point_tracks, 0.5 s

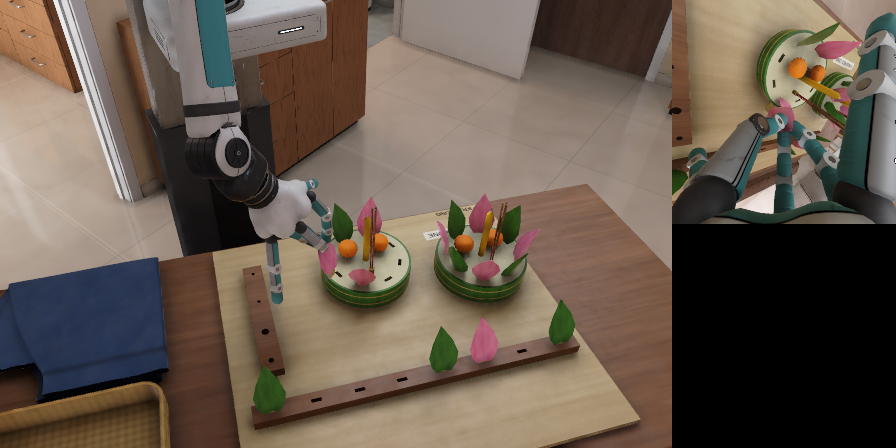R -32 27 949, 51 49 71, 83 -5 -56, 5, tips 0 -7 147, 109 -36 132, 7 10 148, -7 10 147, -110 -36 132. Base. Camera 818, -1 -75 -67
0: (273.8, 202.2, 0.864)
1: (309.6, 239.7, 0.956)
2: (321.7, 239.3, 0.942)
3: (0.000, -0.007, 0.147)
4: (0.109, -0.036, 0.132)
5: (0.007, 0.010, 0.148)
6: (-0.007, 0.010, 0.147)
7: (-0.110, -0.036, 0.132)
base: (0.000, 0.000, 0.000)

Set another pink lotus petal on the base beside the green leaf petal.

0: (281.8, 189.9, 0.907)
1: (309.0, 221.7, 1.010)
2: (319.3, 219.1, 1.003)
3: (0.000, -0.002, 0.145)
4: (0.109, -0.036, 0.133)
5: (0.004, 0.006, 0.145)
6: (-0.004, 0.006, 0.145)
7: (-0.109, -0.035, 0.132)
